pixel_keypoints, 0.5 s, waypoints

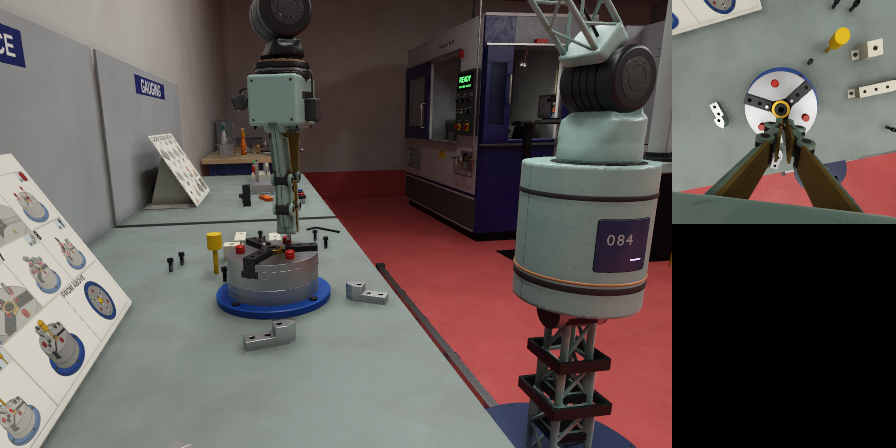R -84 -7 798, 1 98 22, 19 -22 96, 6. Camera 307, -1 -98 -22

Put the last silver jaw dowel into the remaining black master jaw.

R449400503450504507454501499
